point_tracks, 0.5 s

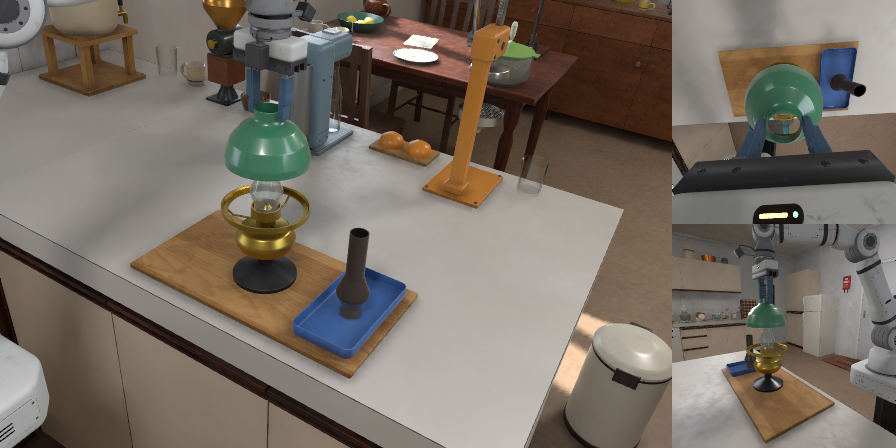R -111 -190 1003, -8 85 53, 86 32 -39, 49. Base. Camera 734, 8 -84 -53
0: (269.6, 34.1, 0.940)
1: (251.1, 102.5, 1.016)
2: (285.1, 112.9, 0.989)
base: (0.000, 0.000, 0.000)

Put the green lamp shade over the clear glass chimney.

0: (269.2, 42.1, 0.946)
1: (252.7, 110.0, 1.021)
2: (282.6, 119.4, 0.997)
